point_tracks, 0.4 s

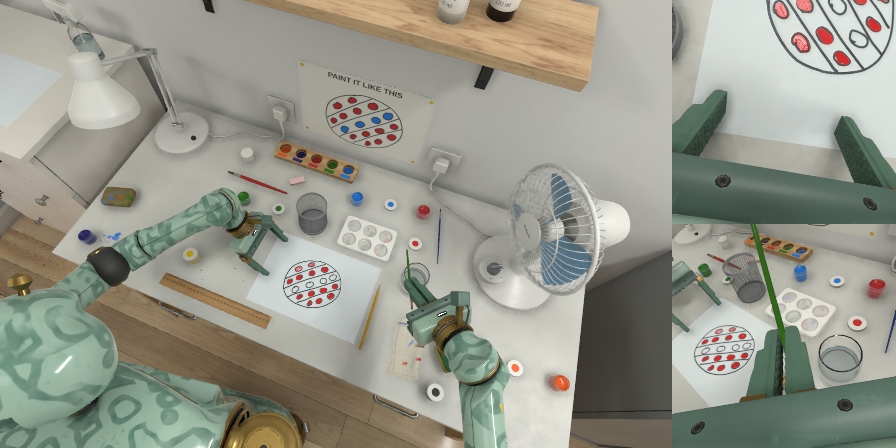R 156 126 771, -36 -51 78, 92 -36 19, 5. L -166 82 1005, 49 58 65, -41 81 -42, 96. Base. Camera 1700, 1 -46 -89
0: (445.5, 326.9, 0.678)
1: (405.9, 286.5, 0.769)
2: (416.4, 281.9, 0.774)
10: (243.8, 227.8, 0.928)
11: (262.2, 272.3, 0.981)
12: (283.0, 235.7, 1.030)
base: (0.000, 0.000, 0.000)

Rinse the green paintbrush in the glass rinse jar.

0: (445.0, 326.5, 0.679)
1: (406.2, 286.0, 0.771)
2: (414.9, 282.2, 0.775)
10: (244.3, 228.5, 0.932)
11: (262.3, 272.8, 0.986)
12: (282.9, 236.4, 1.035)
